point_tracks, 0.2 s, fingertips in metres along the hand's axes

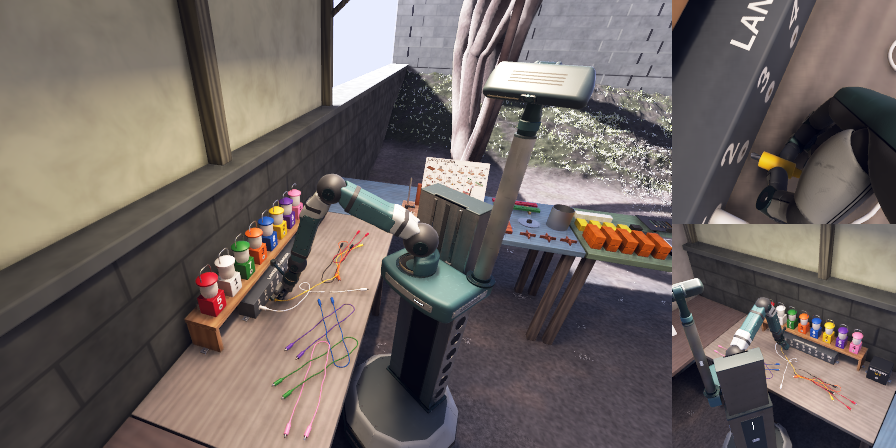R -265 330 1348, -62 79 -4, 21 22 95, 2, tips 20 34 106, 18 57 108, 7 45 63. Base. Camera 1752, 2 -86 -51
0: (289.8, 278.7, 1.353)
1: (271.0, 301.3, 1.337)
2: (273.1, 301.2, 1.358)
3 thumb: (0.020, 0.034, 0.106)
4 index: (0.018, 0.057, 0.108)
5 middle: (0.007, 0.045, 0.063)
base: (0.000, 0.000, 0.000)

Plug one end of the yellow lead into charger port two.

0: (288.5, 278.2, 1.356)
1: (269.8, 300.7, 1.341)
2: (271.7, 300.7, 1.360)
3 thumb: (0.021, 0.039, 0.104)
4 index: (0.020, 0.051, 0.105)
